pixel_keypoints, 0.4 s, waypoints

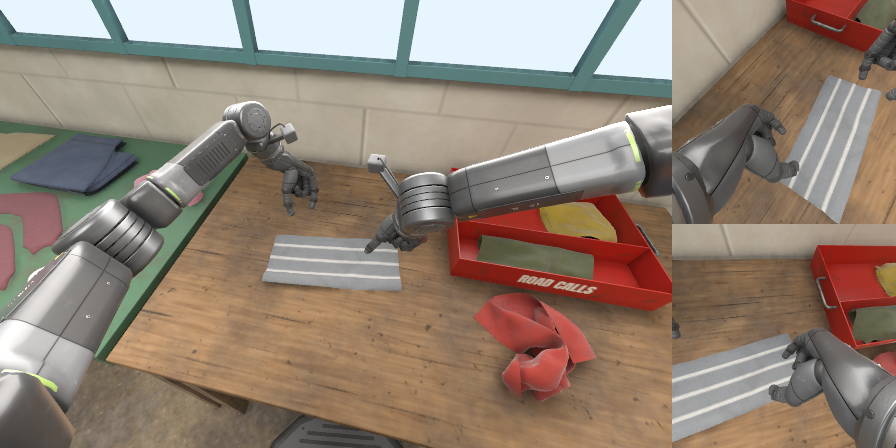R 91 41 593, -47 56 68, 66 -29 70, 31, tips 15 15 124, 15 79 126, 6 44 74, -9 40 66, -21 39 59. L -81 -41 665, 6 94 32, -66 28 -70, 31, tips 15 -15 124, 15 -79 125, 6 -43 74, -10 -40 66, -21 -39 60. Base. Head 4 46. Camera 1375, 0 -66 -75

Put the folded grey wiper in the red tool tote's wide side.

R553506469514545513536535498t500496500i500505500m500500500r500500500l500500500 L473409504465488513487480500t500504500i500496500m500500499r500500500l500500500 B500500500 E500500
